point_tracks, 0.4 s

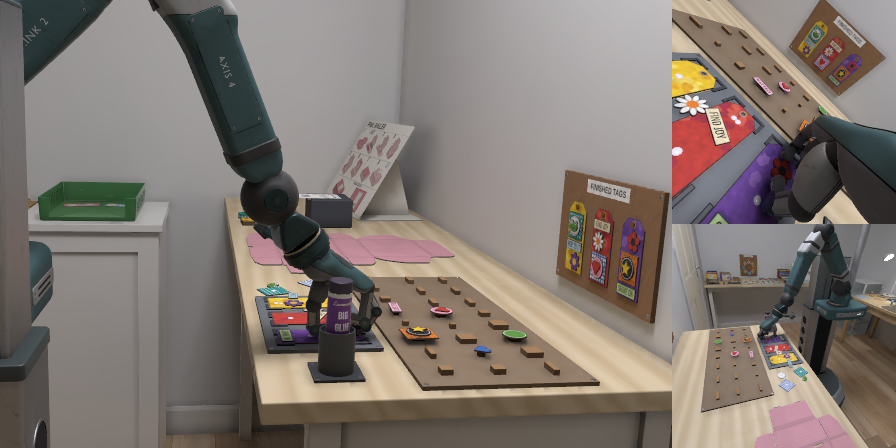R 9 161 1073, -5 98 22, 96 -1 27, 15, tips 17 25 107, 17 66 108, 6 44 67. Base. Camera 343, 4 -98 -17
0: (345.5, 255.0, 1.047)
1: (329.3, 337.3, 1.069)
2: (352.6, 336.0, 1.078)
3: (0.017, 0.025, 0.107)
4: (0.017, 0.066, 0.108)
5: (0.006, 0.044, 0.067)
base: (0.000, 0.000, 0.000)

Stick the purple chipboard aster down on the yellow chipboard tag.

0: (345.4, 254.8, 1.048)
1: (326.3, 337.3, 1.067)
2: (355.4, 335.7, 1.079)
3: (0.016, 0.020, 0.107)
4: (0.016, 0.072, 0.108)
5: (0.006, 0.044, 0.072)
